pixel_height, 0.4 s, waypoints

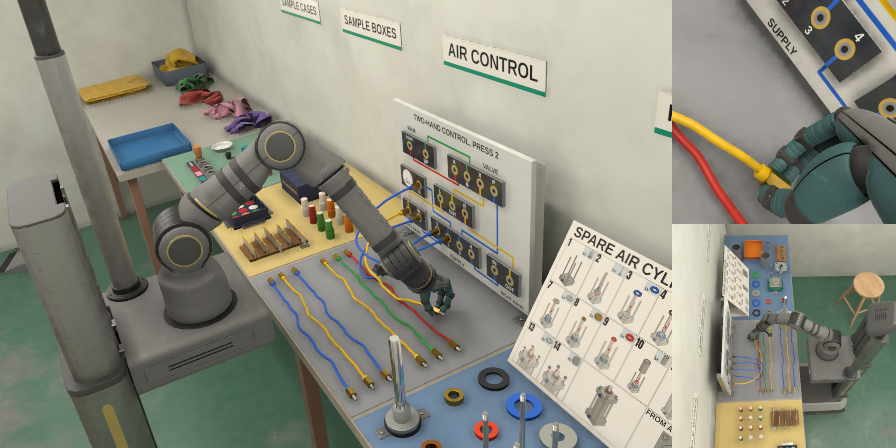R 110 857 1145, -3 100 3, 77 1 63, 10, tips 13 30 103, 17 51 104, 4 53 104. Base. Camera 881, -6 48 88, 99 12 0

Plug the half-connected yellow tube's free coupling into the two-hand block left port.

R399279102496447492490t501512496i500491497m500494498 B500500500
